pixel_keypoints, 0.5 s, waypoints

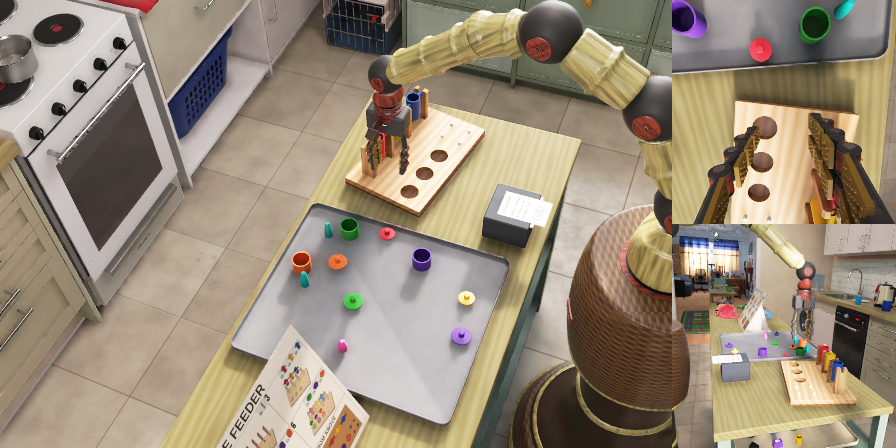R 130 -148 1950, 7 63 78, -90 -30 32, 56. Base. Camera 1580, -7 -63 -77

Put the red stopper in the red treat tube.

R547433492565485495534481489 B500500500
